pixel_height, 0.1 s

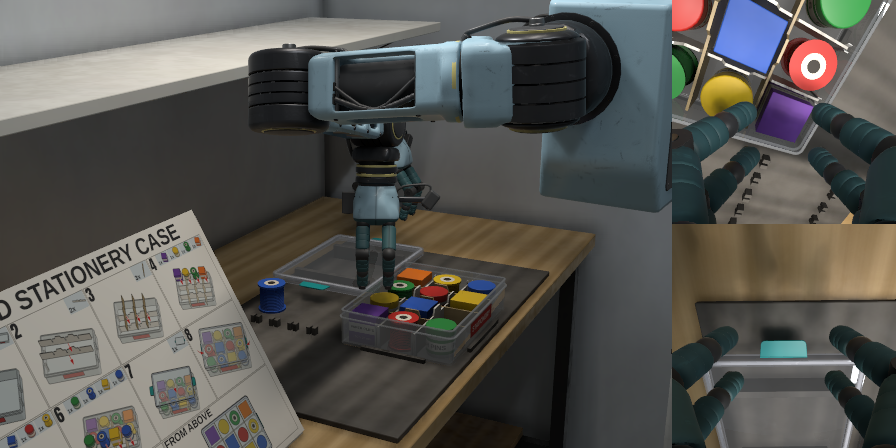R 93 489 1662, 0 100 0, 88 0 -47, 61, tips 19 -39 131, 19 39 131, -19 39 131, -19 -39 131. L 53 475 1264, -1 98 -19, -5 -19 -98, 36, tips 18 26 131, 19 -26 131, -19 -26 131, -19 26 131. Base. Camera 580, 0 30 95, 100 1 0

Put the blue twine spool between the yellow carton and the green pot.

R387207091500500500501t500500500m500500500r500500500 L343267106507474501501t500500500i500500500m500500500 B500500500
